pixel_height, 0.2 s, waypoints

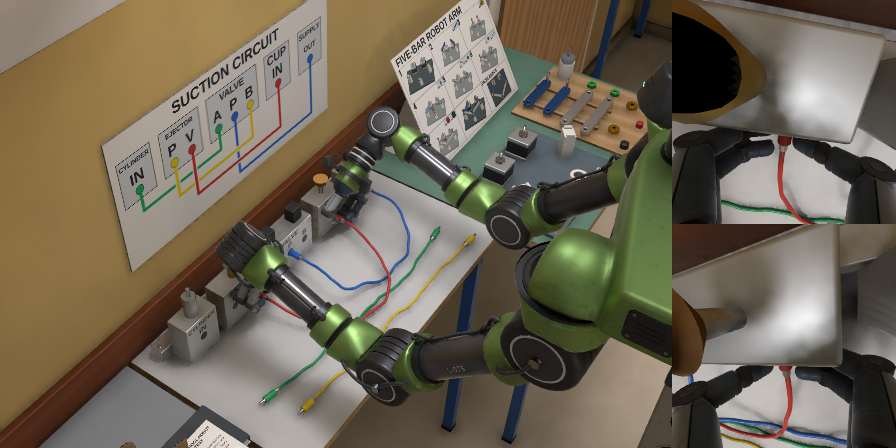R 4 1341 1388, -25 95 -16, 60 29 75, 19, tips 0 -19 130, 12 18 130, -12 18 131. L -152 1341 1165, -9 99 6, 53 0 85, 16, tips 0 17 128, 12 -17 130, -12 -16 130. Base. Camera 1384, 0 70 72, 100 0 0

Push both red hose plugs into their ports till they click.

R337220043500500500499t500503500i500497500m500497500 L261297042500500500501t500499501i500502501m500502501 B500500500
